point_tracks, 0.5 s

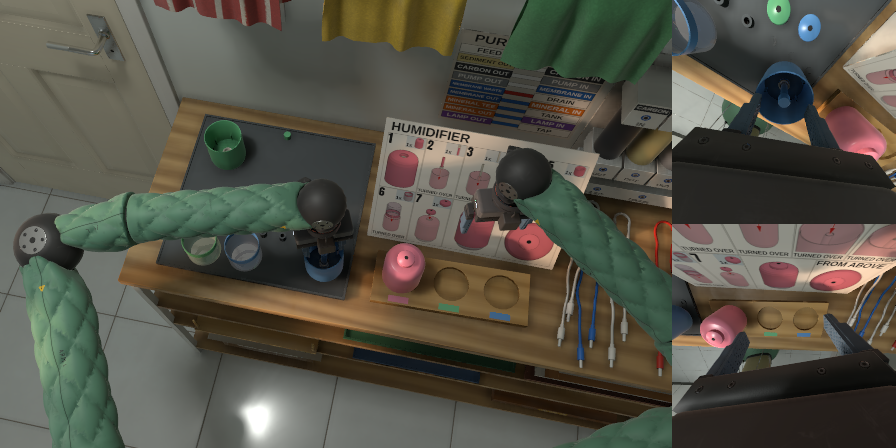R 306 1 1215, 0 39 92, 100 -7 3, 104. L -26 47 1291, 0 40 92, 98 -18 8, 61. Base. Camera 1330, 0 -39 -92
0: (508.6, 197.1, 1.104)
1: (460.9, 225.8, 1.213)
2: (524.3, 221.4, 1.217)
10: (321.6, 222.9, 1.181)
11: (341.7, 242.4, 1.294)
12: (303.3, 249.7, 1.288)
base: (0.000, 0.000, 0.000)

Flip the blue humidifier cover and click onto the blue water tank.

0: (508.6, 197.1, 1.104)
1: (460.9, 225.9, 1.212)
2: (524.3, 221.4, 1.216)
10: (321.6, 223.2, 1.183)
11: (351.9, 240.7, 1.299)
12: (292.8, 251.9, 1.288)
